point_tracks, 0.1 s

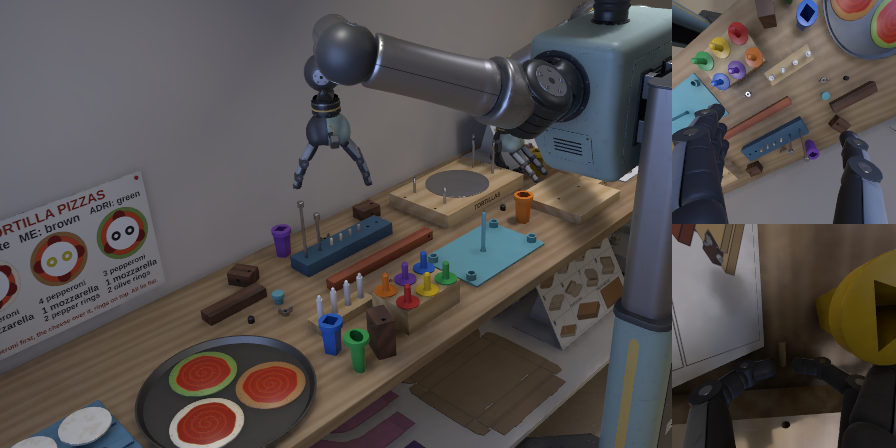R 536 -158 2200, 23 82 52, 68 25 -69, 16, tips 0 -18 129, 23 103 129, 0 16 130, -23 103 129. L -8 -98 1543, 8 88 47, -99 11 -5, 126, tips 0 76 145, 23 -74 147, 0 -74 147, -23 -74 147. Base. Camera 949, -8 -88 -47
0: (506.3, 136.6, 2.137)
1: (505.4, 170.1, 2.212)
2: (515.3, 172.4, 2.187)
3: (0.000, -0.018, 0.129)
4: (0.023, 0.103, 0.129)
5: (0.000, 0.016, 0.130)
6: (-0.023, 0.103, 0.129)
10: (326.6, 124.5, 1.486)
11: (297.4, 181.0, 1.540)
12: (365.0, 173.4, 1.547)
13: (0.000, 0.076, 0.145)
14: (0.023, -0.074, 0.147)
15: (0.000, -0.074, 0.147)
16: (-0.023, -0.074, 0.147)
base: (0.000, 0.000, 0.000)

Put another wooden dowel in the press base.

0: (506.1, 138.8, 2.140)
1: (505.2, 172.2, 2.215)
2: (515.2, 174.5, 2.191)
3: (0.000, -0.017, 0.129)
6: (-0.023, 0.103, 0.128)
10: (326.5, 124.6, 1.486)
11: (297.3, 181.1, 1.539)
12: (364.9, 173.5, 1.547)
